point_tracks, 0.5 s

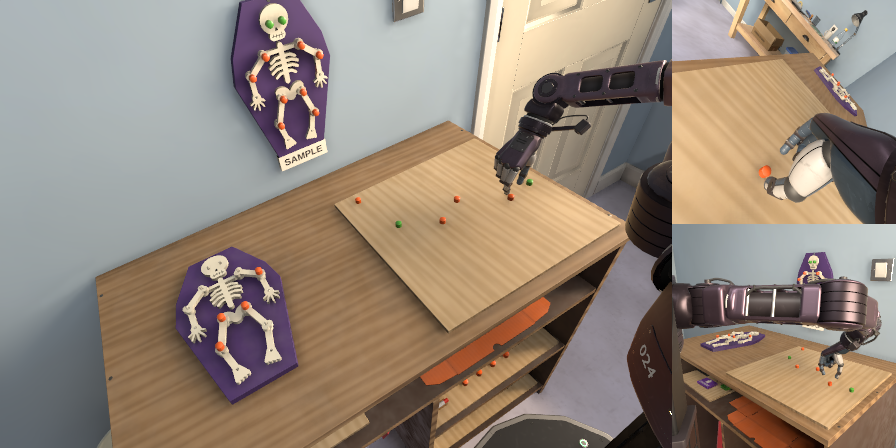R 394 -85 865, 13 71 69, -78 50 -37, 20, tips 12 17 104, 13 62 105, 5 37 62, -9 34 56, -18 33 50. Base. Camera 640, -13 -71 -69
0: (523.7, 138.0, 0.782)
1: (518.3, 180.3, 0.872)
2: (507.1, 188.8, 0.858)
3: (0.012, 0.017, 0.104)
4: (0.013, 0.062, 0.105)
5: (0.005, 0.037, 0.062)
6: (-0.009, 0.034, 0.056)
7: (-0.018, 0.033, 0.050)
base: (0.000, 0.000, 0.000)

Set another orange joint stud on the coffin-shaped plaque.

0: (520.6, 148.9, 0.802)
1: (514.4, 190.1, 0.891)
2: (505.8, 196.7, 0.879)
3: (0.013, 0.022, 0.104)
4: (0.013, 0.054, 0.105)
6: (-0.009, 0.034, 0.055)
7: (-0.017, 0.033, 0.050)
